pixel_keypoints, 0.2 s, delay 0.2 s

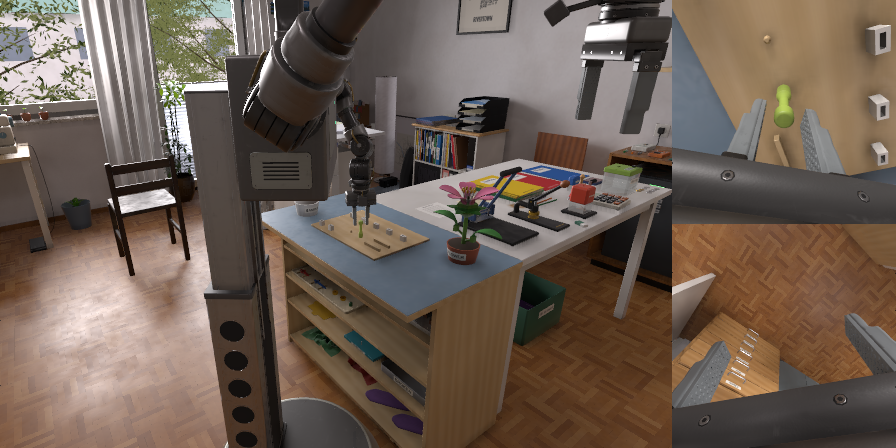R 370 -146 582, 2 93 38, 5 -38 92, 110. L 95 -9 1625, 2 93 38, 99 -6 9, 35. Base. Camera 681, -2 -93 -38

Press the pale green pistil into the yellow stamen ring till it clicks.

R787195500 L524452501 B500500500
